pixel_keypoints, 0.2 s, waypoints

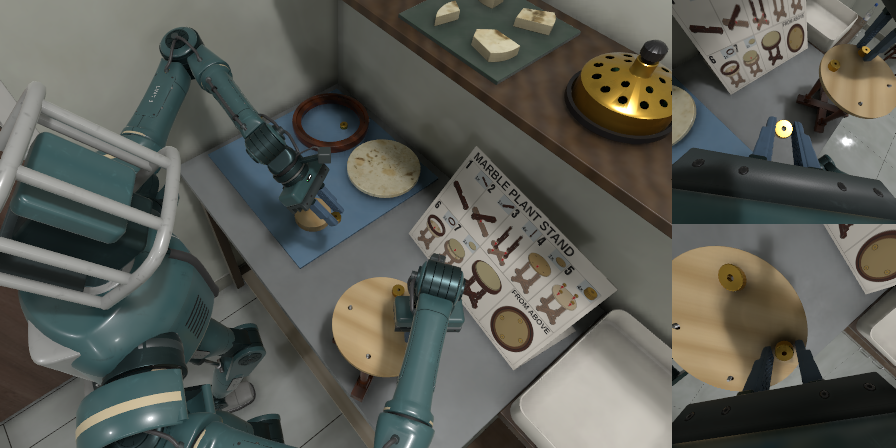R 155 207 876, 0 57 82, 100 1 -1, 31. L -4 -19 982, 61 62 49, -37 77 -52, 22. Base. Camera 1073, -1 -56 -83

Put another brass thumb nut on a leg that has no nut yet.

R592624500571674491593655509 L460427500495490506499479494 B500500500
